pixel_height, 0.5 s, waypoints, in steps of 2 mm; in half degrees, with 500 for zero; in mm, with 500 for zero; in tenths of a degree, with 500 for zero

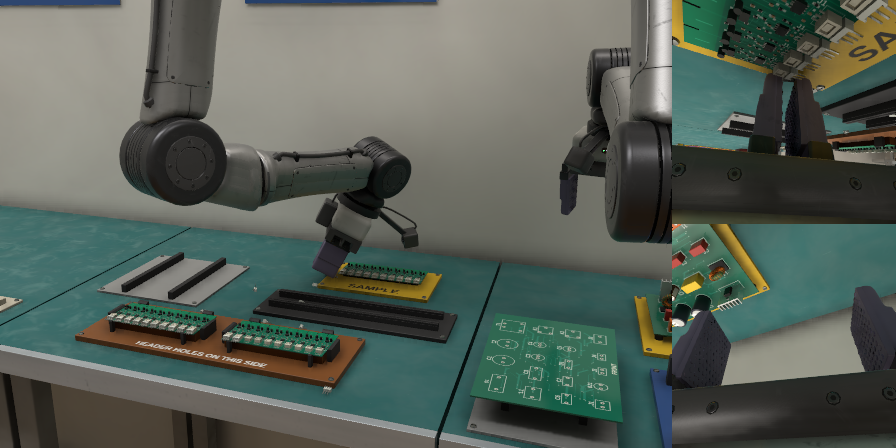R 364 234 868, 8 99 11, -83 0 56, 94. L -14 358 989, -45 89 2, -4 0 -100, 8. Base. Camera 1186, 0 28 96, 100 0 0

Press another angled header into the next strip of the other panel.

R608206477500500500500 L325258419500501501498
